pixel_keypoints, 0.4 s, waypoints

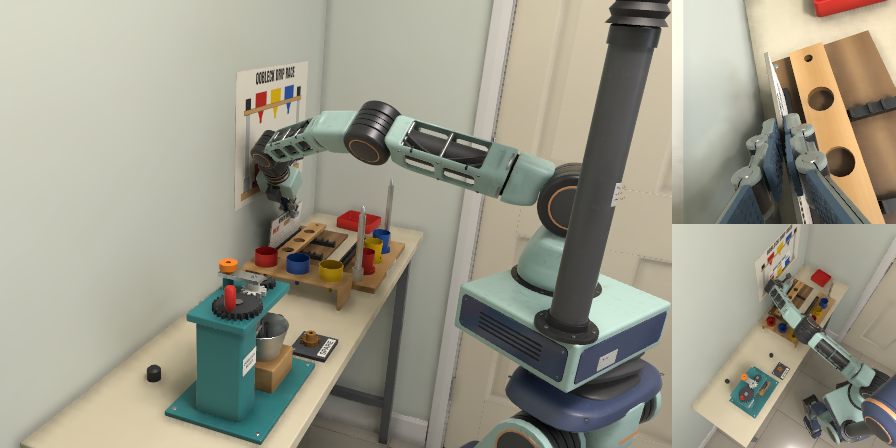R -124 -37 1608, 10 48 87, 93 26 -25, 5. Camera 621, 7 -94 -34

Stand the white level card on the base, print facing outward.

R445440499450474498457476499
